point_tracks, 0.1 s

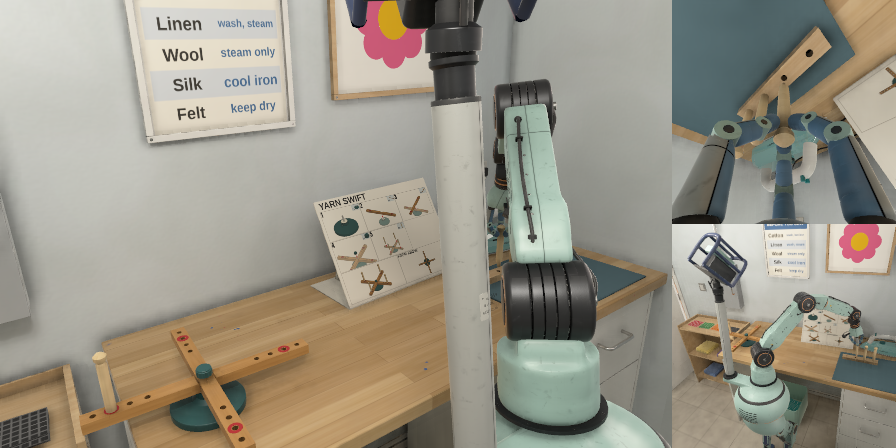R 469 20 1371, 10 84 54, -73 -30 61, 12, tips 0 -14 146, 12 7 146, -12 7 146. Base. Camera 618, -4 -95 -31
0: (503.9, 193.3, 1.306)
1: (505.5, 231.8, 1.361)
2: (494.9, 228.3, 1.380)
3: (0.000, -0.014, 0.146)
4: (0.012, 0.007, 0.146)
5: (-0.012, 0.007, 0.146)
base: (0.000, 0.000, 0.000)

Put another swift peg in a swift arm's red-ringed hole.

0: (504.2, 188.3, 1.301)
1: (503.9, 226.5, 1.360)
2: (497.1, 224.2, 1.372)
3: (0.000, 0.001, 0.138)
4: (-0.007, -0.004, 0.134)
5: (0.006, -0.003, 0.134)
